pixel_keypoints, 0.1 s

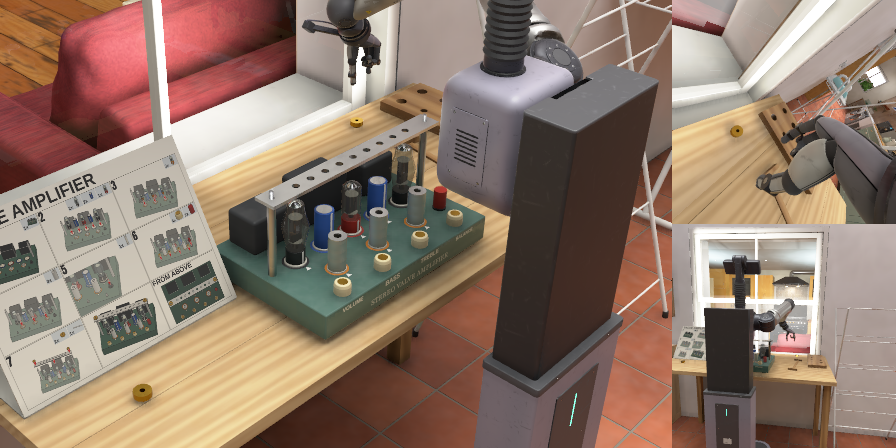R 53 -316 2183, -1 85 53, 51 -45 73, 35, tips 13 7 105, 13 72 105, 5 37 62, -9 34 55. Base. Camera 1080, 2 -84 -54

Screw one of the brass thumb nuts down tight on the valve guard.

R526223532524309529526292533t500500500i500500500m500500500r500500499 B500500500
